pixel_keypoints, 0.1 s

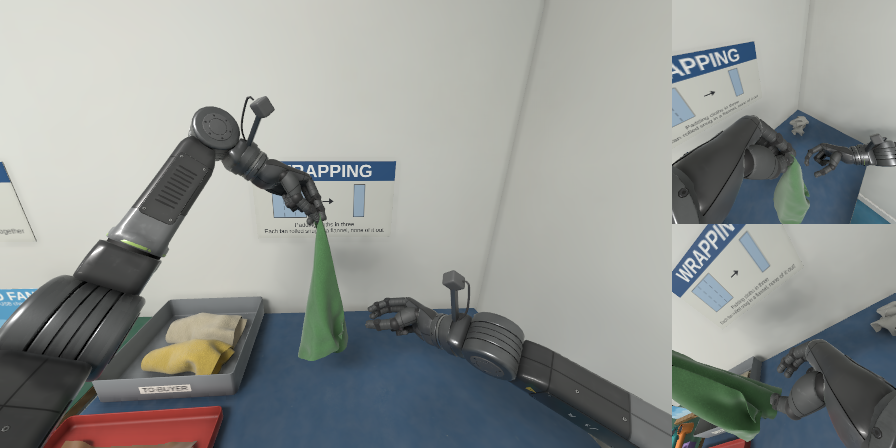R 82 203 514, -91 27 30, 27 -15 95, 31, tips 15 24 124, 23 70 125, 6 70 125, -10 40 67, -21 39 60. L -39 -13 463, 51 86 -2, -50 27 -82, 0, tips 17 -48 123, 25 -52 126, 5 -38 120, -10 -43 56, -22 -42 51. Base. Head -3 16. Camera 1431, 0 -95 -31

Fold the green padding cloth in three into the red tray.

R595624524539648510539630499t500500500i500500500m500500500r500500500l500500500 L452411525477490513483486510t504468480i492522490m499507495r500500500l501500500
